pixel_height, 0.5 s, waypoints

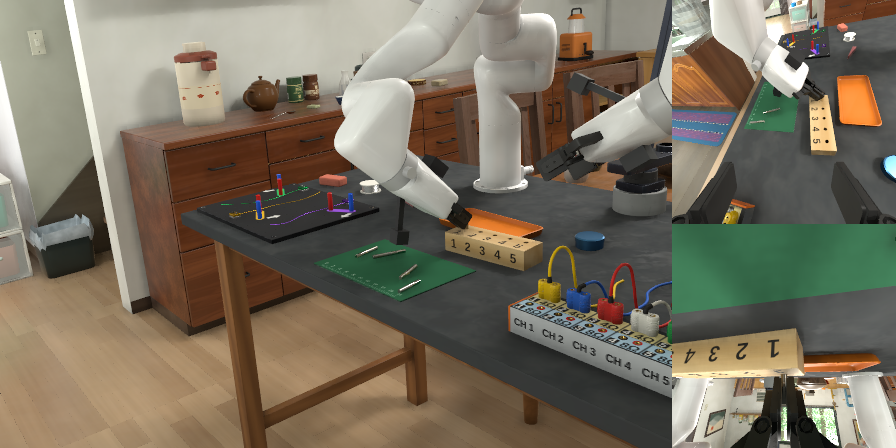R 188 388 1200, 67 67 33, -44 0 90, 5. L 315 263 999, -68 57 45, 66 22 72, 89. Camera 454, -3 31 95, 100 8 0

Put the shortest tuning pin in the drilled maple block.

R456216064500500499495 L562167191
